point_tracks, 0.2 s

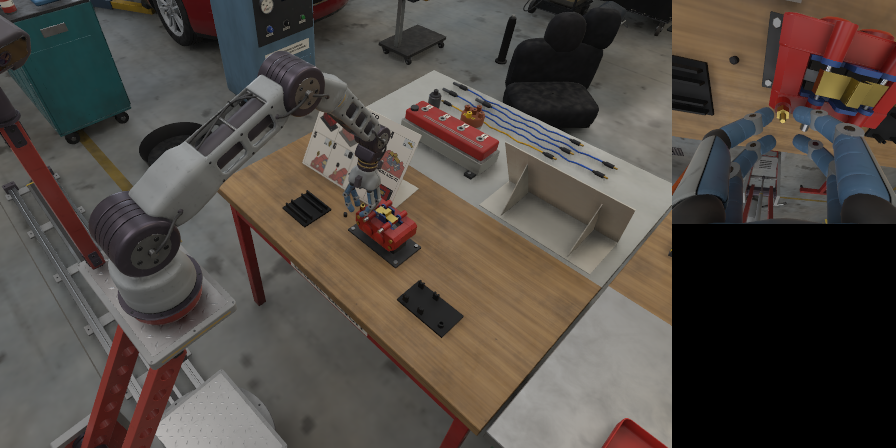R 76 -51 1411, -10 77 63, 83 41 -38, 20, tips 18 -18 147, 18 18 147, -18 18 147, -18 -18 146. Base. Camera 1149, -1 -67 -74
0: (364.6, 174.2, 1.336)
1: (353.8, 204.1, 1.418)
2: (364.8, 209.2, 1.403)
3: (0.018, -0.018, 0.147)
4: (0.018, 0.018, 0.147)
5: (-0.018, 0.018, 0.147)
6: (-0.018, -0.018, 0.146)
base: (0.000, 0.000, 0.000)

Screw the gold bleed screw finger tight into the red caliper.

0: (363.9, 173.9, 1.337)
1: (355.4, 206.8, 1.411)
2: (368.3, 207.6, 1.408)
3: (0.018, -0.018, 0.146)
4: (0.018, 0.019, 0.147)
5: (-0.018, 0.017, 0.147)
6: (-0.018, -0.017, 0.147)
